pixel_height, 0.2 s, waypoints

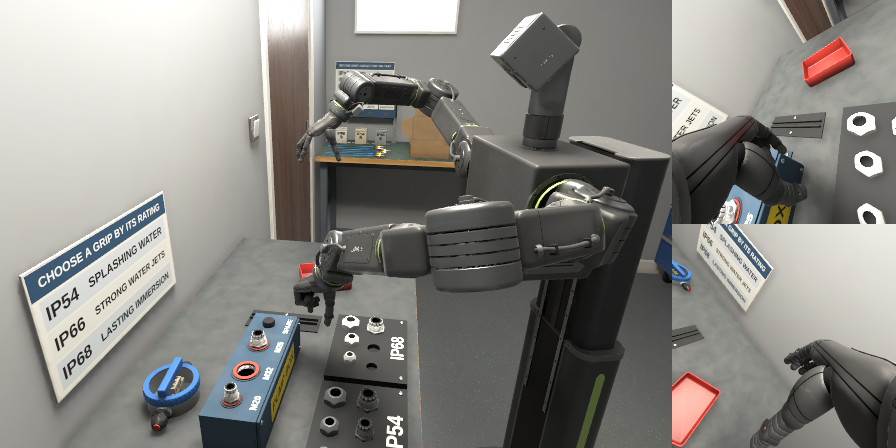R -40 275 1137, 0 100 0, -99 0 -10, 81, tips 13 -10 103, 18 89 104, 3 90 105, -11 90 102, -24 88 86. L -30 497 746, 0 100 0, 62 0 -79, 28, tips 13 -12 105, 12 -67 106, 6 -36 62, -8 -34 55, -18 -33 49. Base. Camera 590, 0 38 93, 100 -1 0

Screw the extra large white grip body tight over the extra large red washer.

R319157315 L346308081501495499499t500500500i500499500m500500501r500500500l500500501 B500500500
